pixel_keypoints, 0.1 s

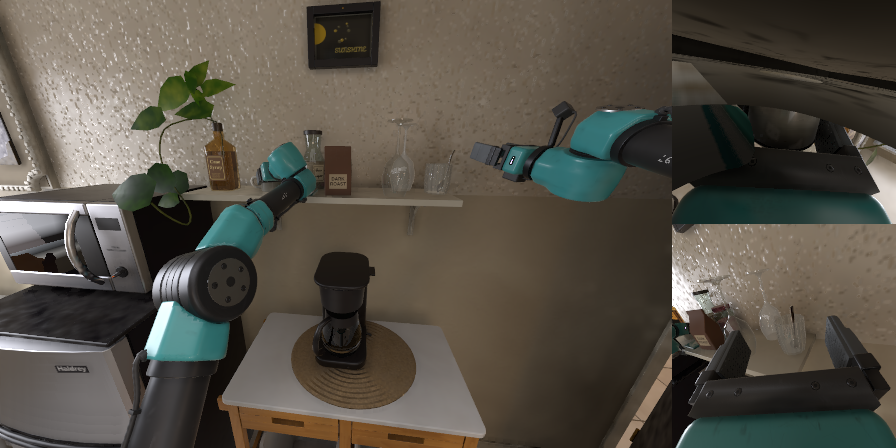R 392 -181 557, -30 -49 82, 95 -9 29, 94. L -224 -160 784, -47 7 88, -87 15 -48, 77. Camera 1546, 0 -95 -31

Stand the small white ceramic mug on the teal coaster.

R706410500 L444414499423430502448428496
